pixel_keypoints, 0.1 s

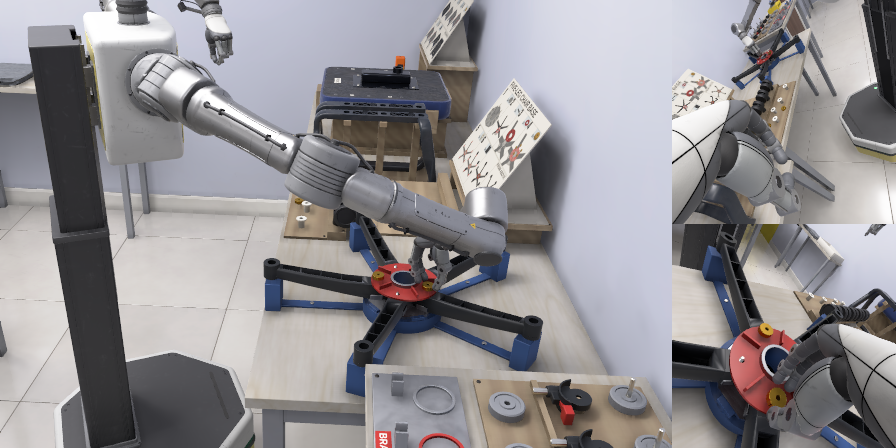R 196 118 1394, -2 88 48, -60 -39 69, 26, tips 15 30 134, 26 72 135, 7 72 136, -11 43 69. L -379 -515 2118, -4 89 46, -54 -41 74, 4, tips 17 -36 122, 19 -66 124, 7 -47 80, -11 -43 71. Base. Camera 1620, 4 -89 -46

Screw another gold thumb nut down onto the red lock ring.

R597506502604586505580577496t500500500i500500500m500499500r500500501 L380202500380259498382260502t500500500i500500500m500500500r500500500 B500500500
